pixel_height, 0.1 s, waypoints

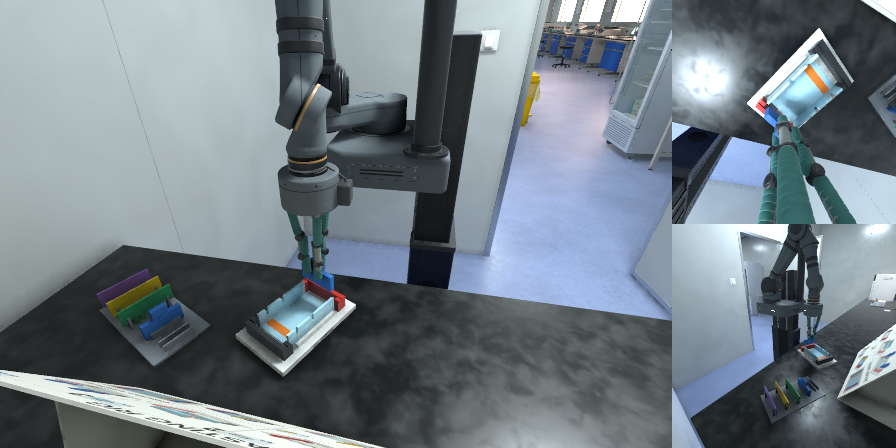R -54 400 519, -1 100 -1, -66 -1 -75, 18. Base. Camera 505, -2 51 86, 100 4 0

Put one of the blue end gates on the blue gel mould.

R316267104501498499482 B499500500
